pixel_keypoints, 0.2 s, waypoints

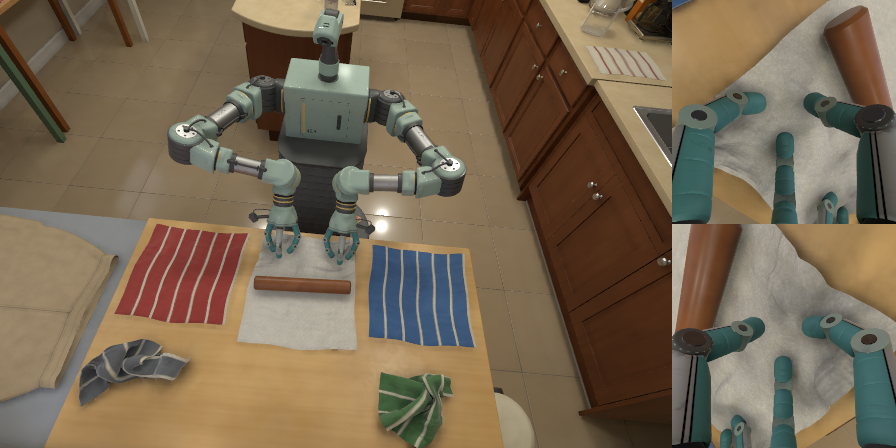R -171 81 1114, -10 94 34, 2 -34 94, 39, tips 0 -28 146, 24 13 146, -24 13 146. L 12 101 1117, -10 94 33, -2 33 -94, 39, tips 0 28 147, 24 -12 146, -24 -13 146. Base. Camera 1848, 7 -57 -82

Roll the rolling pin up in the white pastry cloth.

R446482503443543500446530507t500500500i499503500m500503501 L507492503503553500503539507t500500500i500498501m500498501 B501500500
